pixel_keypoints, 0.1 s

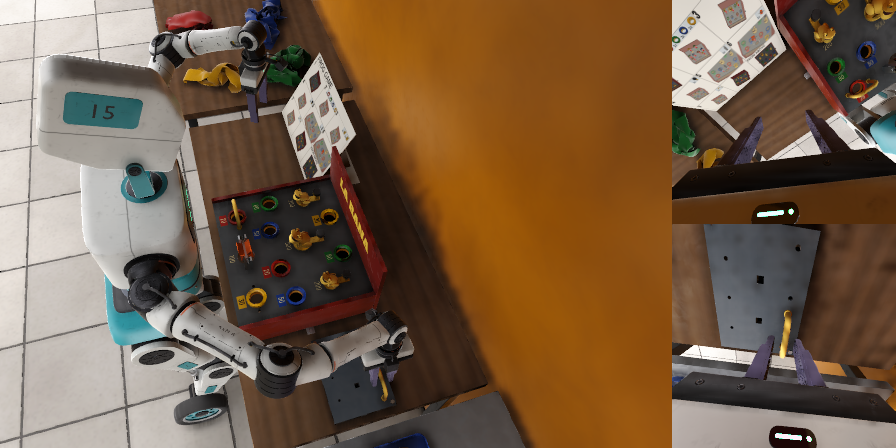R 124 417 1325, -1 69 73, 95 -21 21, 36. L -237 -357 1513, -6 55 83, -22 80 -55, 80. Base. Camera 1400, 6 -56 -83

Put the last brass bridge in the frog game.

R547697503535733503554725503 L420280500 B500500500
